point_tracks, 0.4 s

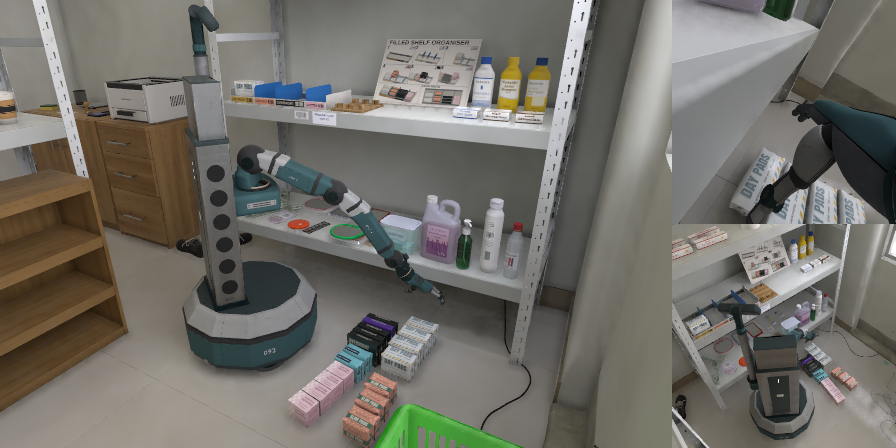R 370 310 1869, 18 76 63, 84 21 -49, 96, tips 15 -33 109, 21 127 110, 4 127 111. Base. Camera 1253, -1 -92 -40
0: (422.1, 277.8, 1.793)
1: (410.8, 293.3, 1.897)
2: (437.0, 301.5, 1.840)
3: (0.015, -0.033, 0.109)
4: (0.021, 0.127, 0.110)
5: (0.004, 0.127, 0.111)
base: (0.000, 0.000, 0.000)

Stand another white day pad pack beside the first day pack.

0: (421.4, 286.9, 1.810)
1: (410.2, 301.8, 1.914)
2: (436.1, 310.1, 1.857)
3: (0.015, -0.034, 0.109)
